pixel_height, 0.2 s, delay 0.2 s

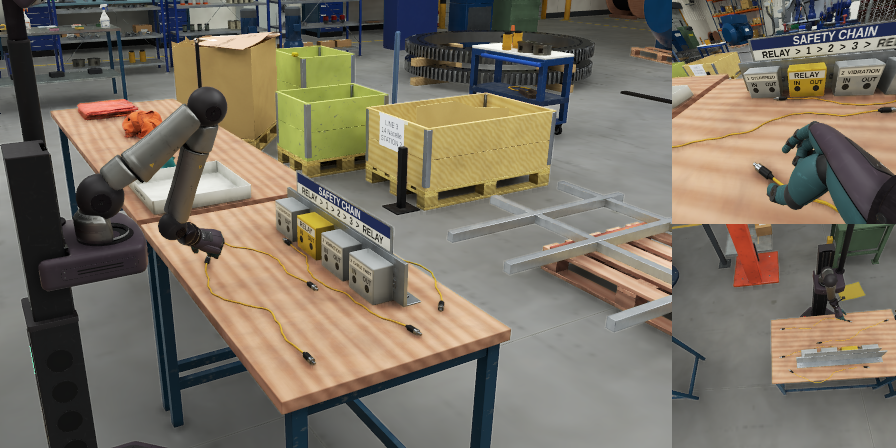R -392 847 1956, -24 74 63, 94 2 34, 32, tips 15 14 125, 15 79 125, 6 44 75, -10 40 66, -22 39 60. Base. Camera 915, 0 37 93, 100 0 0

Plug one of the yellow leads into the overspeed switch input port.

R205253051498498500499t500501500i500499500m500500500r500499499l500500499 B500500500
